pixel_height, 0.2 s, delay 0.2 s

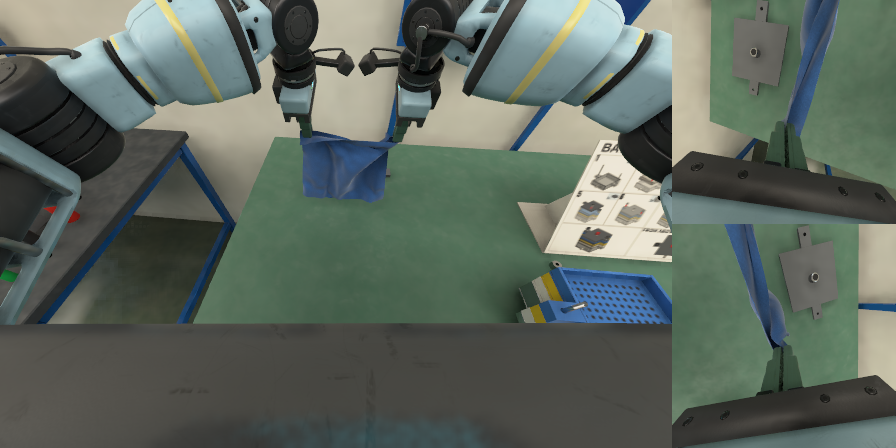R 136 284 443, 1 97 23, 9 -23 97, 2. L -64 285 461, 2 97 24, -8 24 -97, 2. Base. Head 0 54. Camera 569, 0 81 58, 100 0 0

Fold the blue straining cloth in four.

R396141271500500500501 L307136269500500500501 E500500
